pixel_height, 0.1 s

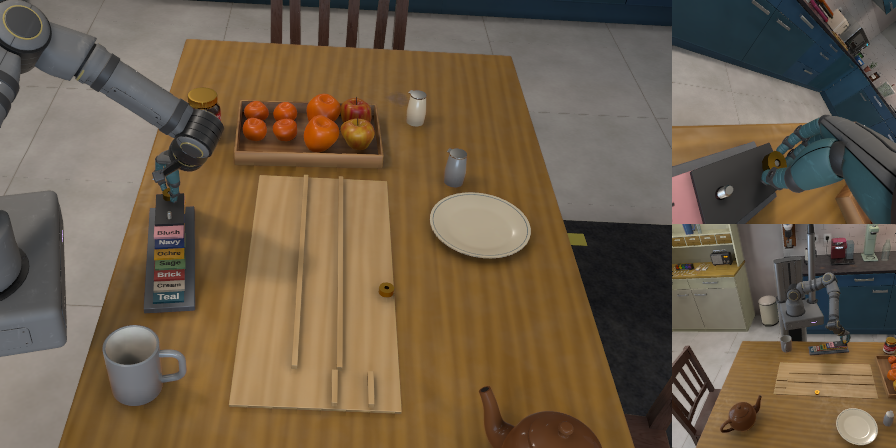R -253 956 1211, 0 100 0, -58 0 82, 20, tips 16 29 106, 17 65 105, 2 58 109. Base. Camera 1027, 3 64 77, 100 -5 0

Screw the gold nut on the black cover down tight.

R169191070500500500501t500500500i500502500m500502500 B500500500
